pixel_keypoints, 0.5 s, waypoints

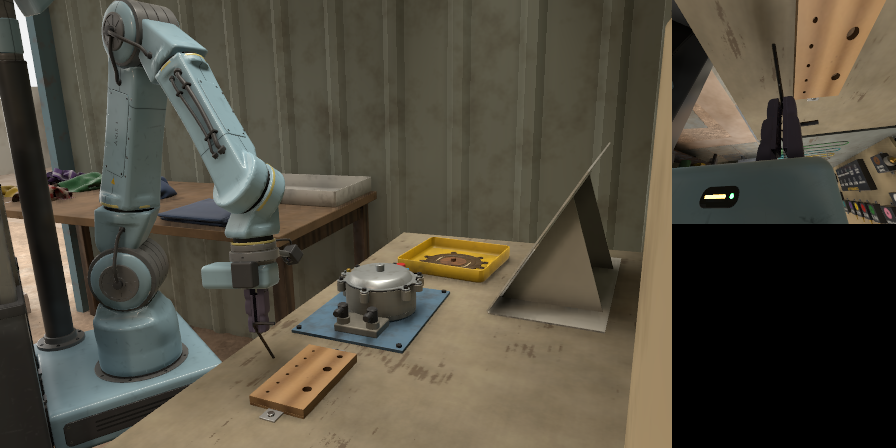R -109 141 769, 7 99 8, 95 -4 -31, 3. Base. Camera 405, -4 -97 -24

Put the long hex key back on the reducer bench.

R368568445394659519405661518 B500500500
